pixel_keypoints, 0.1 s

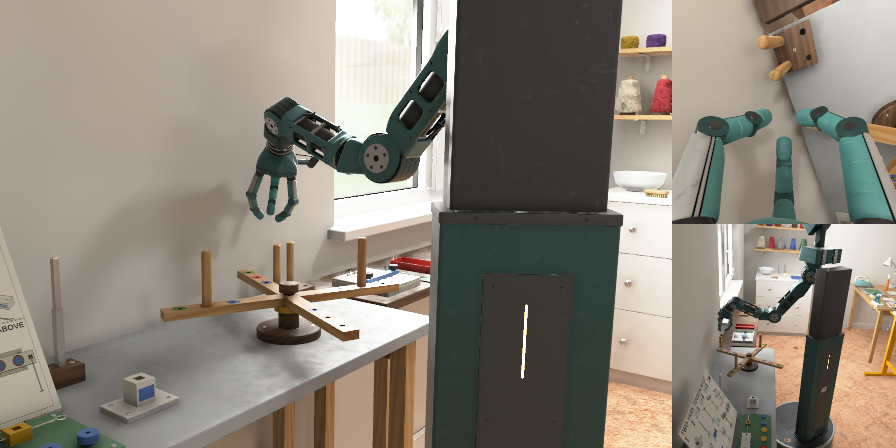R -148 -26 1495, -17 93 32, 4 33 -94, 31, tips 0 -24 152, 20 12 152, -20 12 152. Base. Camera 412, 1 -99 -16

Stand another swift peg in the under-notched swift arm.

R447431528439497530438511527t500500500i500500500m500500499 B500500500
